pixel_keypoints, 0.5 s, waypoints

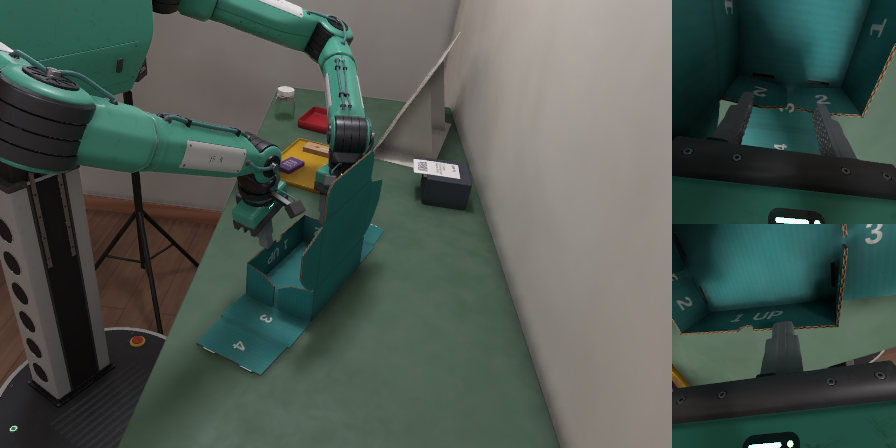R -137 32 1074, 1 69 72, -49 63 -60, 0. L 4 -2 1196, -10 84 53, -86 -34 37, 63. Base. Camera 731, 11 -83 -54

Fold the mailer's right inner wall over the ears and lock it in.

R393524375416570405388618364 L507430503483491504518512502 B500500500
